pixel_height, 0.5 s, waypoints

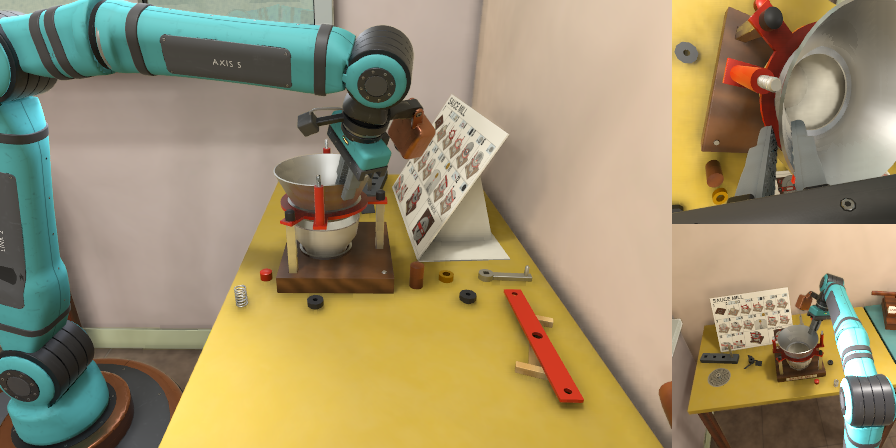R 10 271 707, -20 89 40, -42 -45 79, 15. Base. Camera 455, -1 43 90, 100 2 0

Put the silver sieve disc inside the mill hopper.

R348162230 B500500500
